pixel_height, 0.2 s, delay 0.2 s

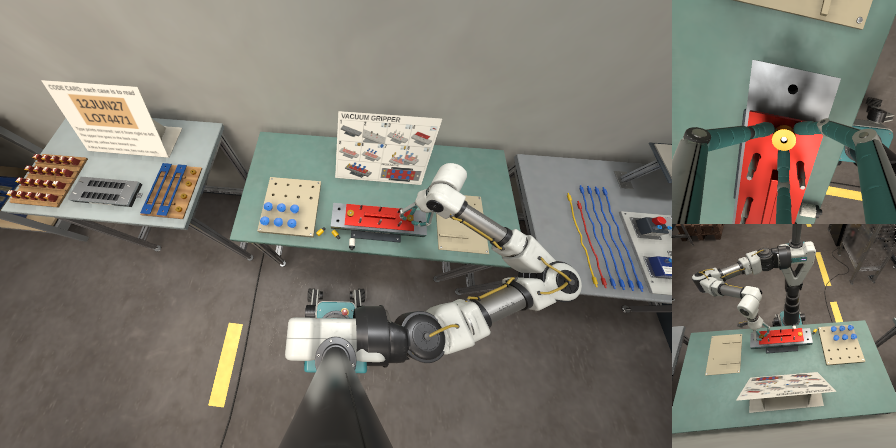R 299 848 353, -8 100 1, -41 -2 -91, 27, tips 0 -20 199, 17 10 199, -17 10 199. Base. Camera 956, -1 93 36, 100 1 0

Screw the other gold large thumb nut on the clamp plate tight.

R410216118500500499506t500498501i502502501m497502501 B500500500
